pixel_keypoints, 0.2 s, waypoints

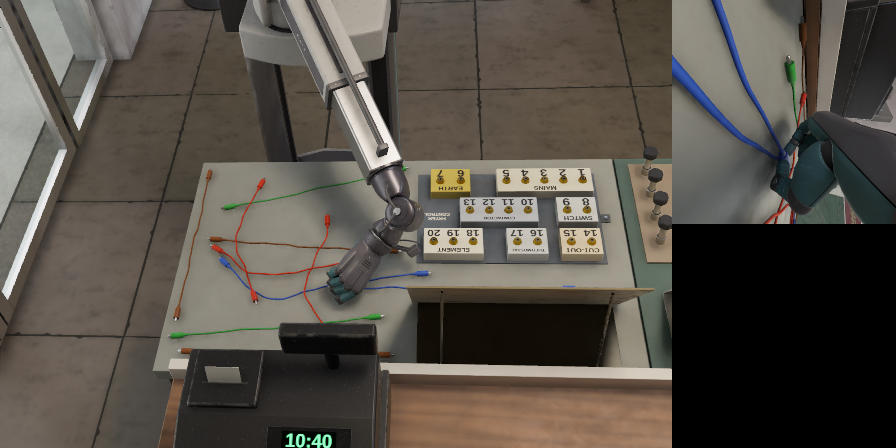R -4 138 1837, -63 32 70, -28 75 -60, 0, tips 18 37 103, 19 59 103, 7 32 78, -8 29 71, -17 29 62. Base. Camera 1484, -9 -64 -76

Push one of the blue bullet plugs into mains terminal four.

R533565495499581496496596494t501509495i502490494m500499496r500499496l501500499 B500500500
